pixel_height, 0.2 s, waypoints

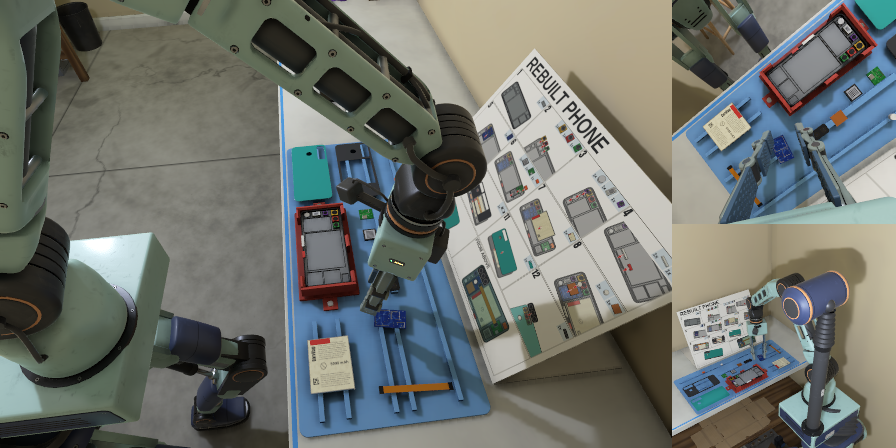R 43 522 296, -18 98 4, 29 2 96, 39. Camera 578, -2 78 63, 100 3 0

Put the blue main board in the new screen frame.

R385303046503479502500
